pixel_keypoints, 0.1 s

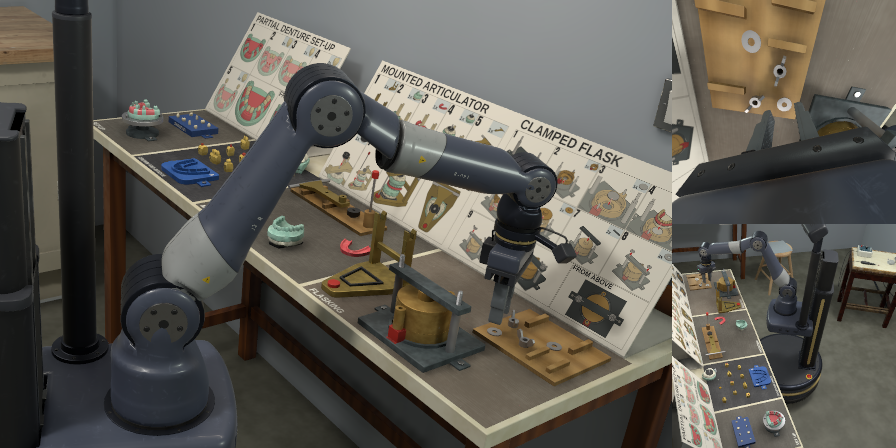R 261 138 1337, -11 91 40, -44 32 -84, 32. Base. Camera 690, 10 -91 -41

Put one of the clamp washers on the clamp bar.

R676527501666618501657638501 B500500500
